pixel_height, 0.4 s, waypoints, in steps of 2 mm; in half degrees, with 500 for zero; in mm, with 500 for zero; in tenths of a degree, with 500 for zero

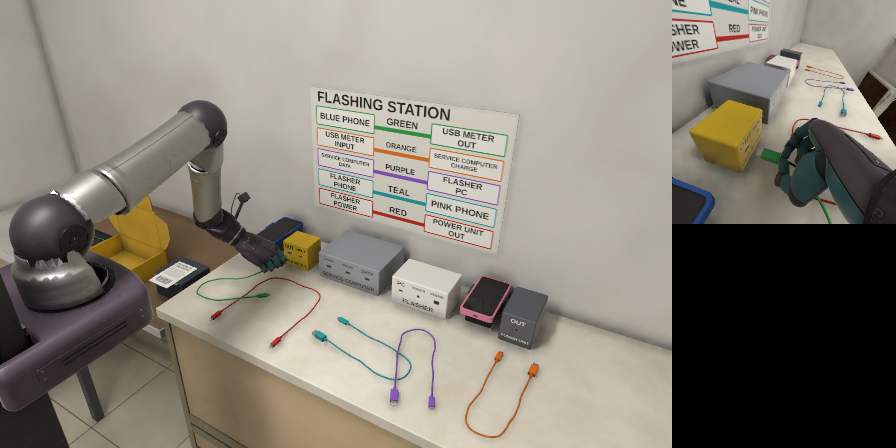R -176 755 1172, 32 89 34, 82 -8 -57, 0, tips 17 39 106, 19 54 108, 7 44 64, -10 42 57, -22 42 52. Base. Camera 1723, -1 47 88, 100 2 0

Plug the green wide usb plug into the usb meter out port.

R277263484t500504498i501496497m500500500r500500500l501499501
